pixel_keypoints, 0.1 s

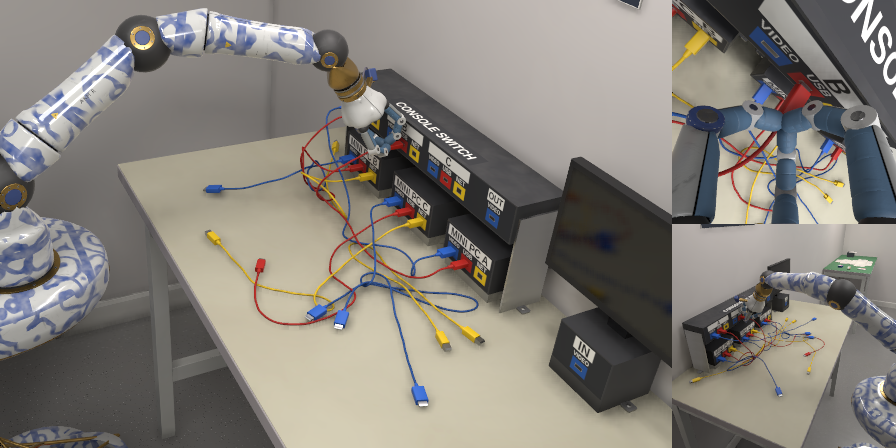R 102 -154 1632, 47 64 62, 63 26 -74, 0, tips 0 -9 133, 6 2 130, -6 6 134. Base. Camera 909, 7 -84 -53

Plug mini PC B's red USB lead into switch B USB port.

R528319504552382502557384505t500511492i489495492m515488486 B500500500
